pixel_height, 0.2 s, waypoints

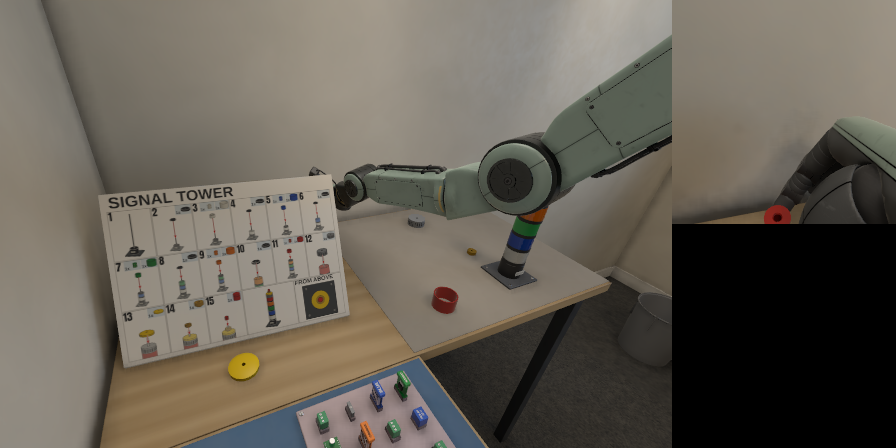R -69 452 808, -59 81 5, 8 0 100, 6, tips 20 38 148, 21 74 150, 8 52 77, -13 50 70. Base. Camera 515, 2 50 87, 100 -4 0

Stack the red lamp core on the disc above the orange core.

R304212085500500500494t501510498i502489497m500501499r500501498
